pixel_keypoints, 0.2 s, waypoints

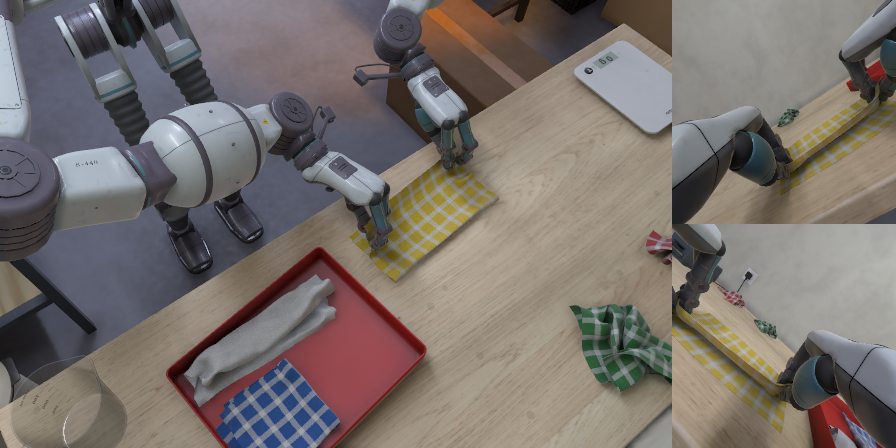R 71 16 1036, 30 78 55, 71 21 -68, 0, tips 15 53 152, 30 59 154, 5 66 156. L 219 -124 1116, 29 79 55, -50 -36 79, 0, tips 15 -50 153, 30 -59 154, 5 -65 154. Base. Camera 1790, 0 -50 -87

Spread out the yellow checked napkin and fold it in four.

R520429500t508520491i499489495m502493495 L601318500t509475490i499511495m501506497 B500500500
